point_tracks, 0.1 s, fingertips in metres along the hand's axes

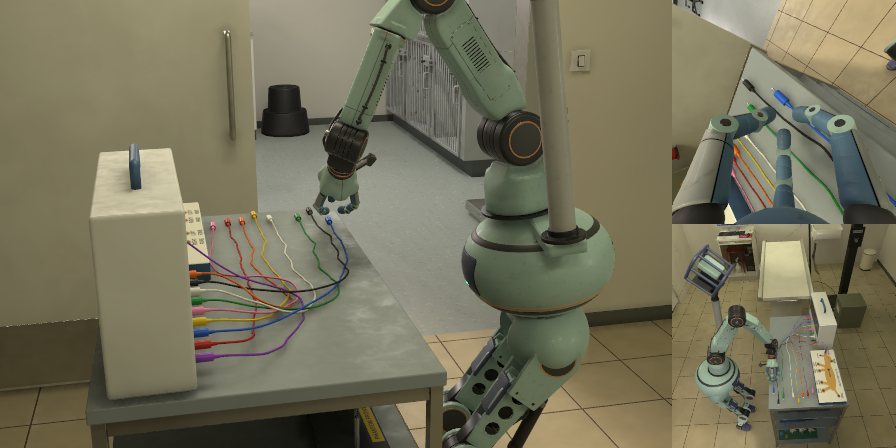R -7 -43 1990, -11 50 86, 14 86 -49, 23, tips 0 -20 147, 17 10 147, -17 10 147. Base. Camera 621, -1 -95 -30
0: (338.3, 175.6, 1.888)
1: (330.9, 196.3, 2.001)
2: (333.4, 212.3, 1.980)
3 thumb: (0.000, -0.020, 0.147)
4 index: (0.017, 0.010, 0.147)
5 middle: (-0.017, 0.010, 0.147)
base: (0.000, 0.000, 0.000)

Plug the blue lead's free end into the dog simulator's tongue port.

0: (339.2, 183.8, 1.896)
1: (331.6, 202.7, 2.010)
2: (334.4, 219.0, 1.990)
3 thumb: (0.000, -0.019, 0.147)
